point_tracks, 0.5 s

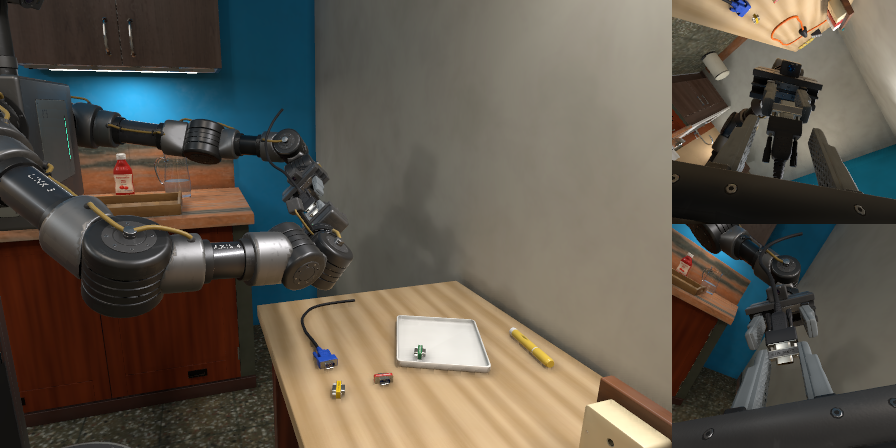R -44 -23 943, -13 -41 90, 70 -68 -21, 30. L -60 -48 967, 12 41 -91, 70 -68 -21, 55. Camera 440, 0 -97 -25
0: (319.2, 237.0, 0.835)
1: (305.6, 219.9, 0.948)
2: (322.0, 203.5, 0.938)
10: (303.7, 182.3, 1.076)
11: (319.2, 188.2, 0.959)
12: (295.2, 212.6, 0.975)

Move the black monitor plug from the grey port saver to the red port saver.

0: (319.1, 237.1, 0.835)
1: (310.4, 215.0, 0.945)
2: (317.0, 208.4, 0.941)
10: (303.7, 182.3, 1.076)
11: (310.4, 197.3, 0.965)
12: (304.0, 203.8, 0.969)
